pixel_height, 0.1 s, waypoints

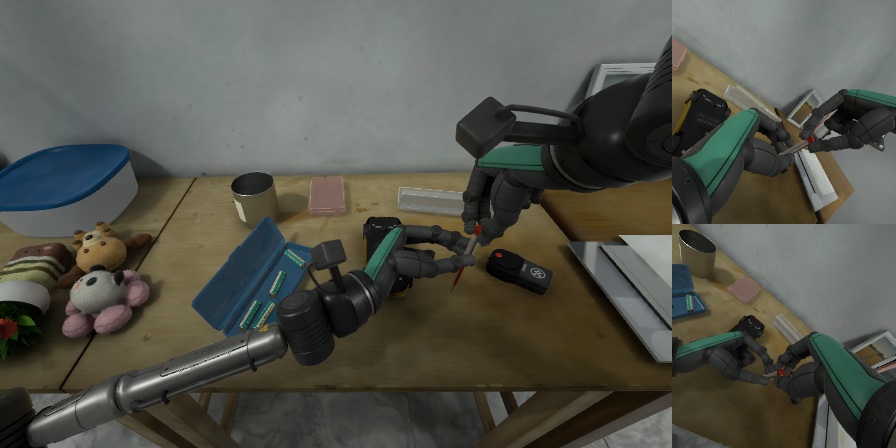R 170 247 261, 0 100 0, -3 0 100, 3, tips 15 38 124, 24 57 126, 6 55 125, -10 43 56, -22 41 52. L 158 293 266, 100 1 -4, -4 1 -100, 7, tips 16 -34 125, 24 -55 126, 6 -56 125, -10 -43 56, -22 -42 51. Base. Head 5 25. Camera 417, -2 67 74, 100 2 0

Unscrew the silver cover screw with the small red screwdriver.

R481229170500500500497t501509497i499496498m500497499r500501500l500500500 L460252124500500500493t499500500i500501500m500501500r500500500l501501501 B500500500 E499500
